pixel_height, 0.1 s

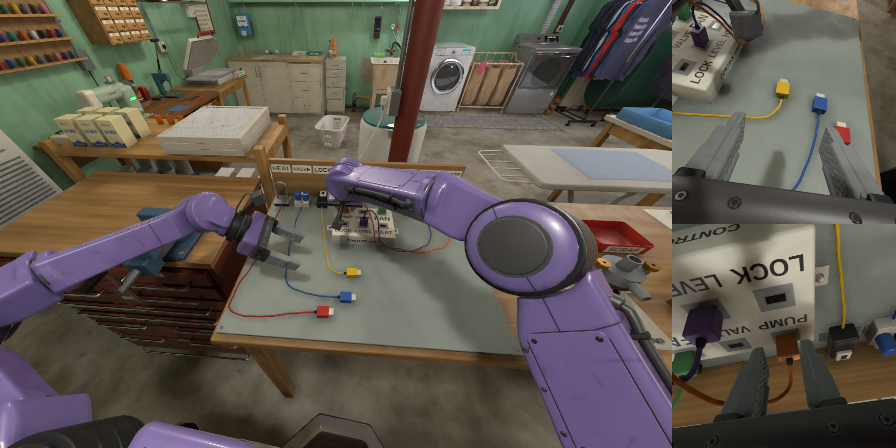R 31 439 544, 4 82 57, -100 0 7, 33. L -96 415 346, 82 57 1, 1 0 -100, 73. Base. Camera 523, 0 69 73, 100 0 0

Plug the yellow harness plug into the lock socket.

R354204114488508514500 L314256082500500501475 B500500500
